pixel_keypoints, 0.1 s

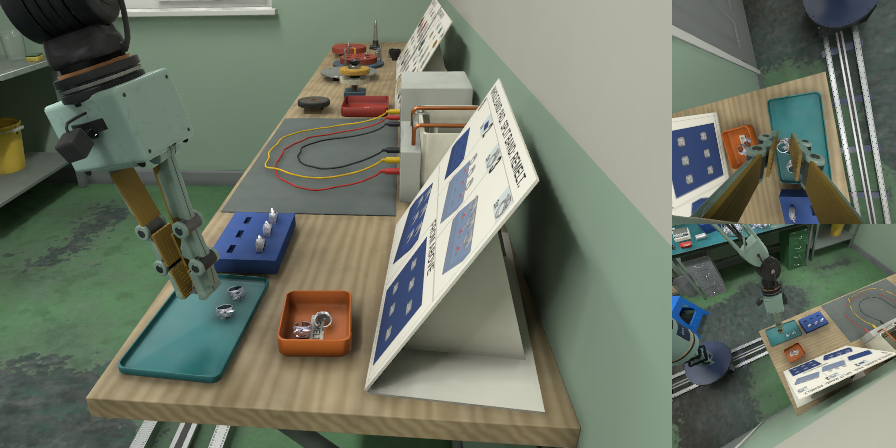R -176 65 682, 29 87 39, -86 5 51, 24. Base. Camera 1295, -2 -90 -44

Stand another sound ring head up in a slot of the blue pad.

R314435535373555533350563525
